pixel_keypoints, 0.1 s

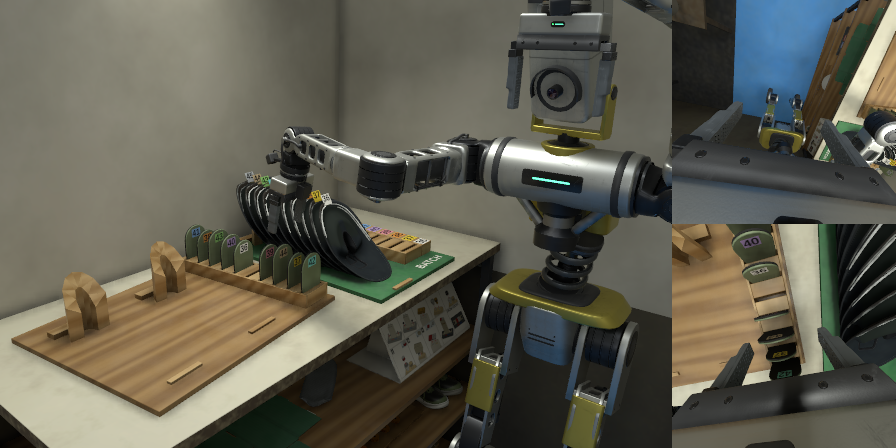R -122 -5 1416, -19 89 42, 54 -26 80, 90. L 310 -171 833, -1 95 31, -78 -20 60, 110. Base. Camera 628, 1 -95 -31

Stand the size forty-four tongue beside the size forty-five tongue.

R456443493434521492461503493 L727186500 B500500500
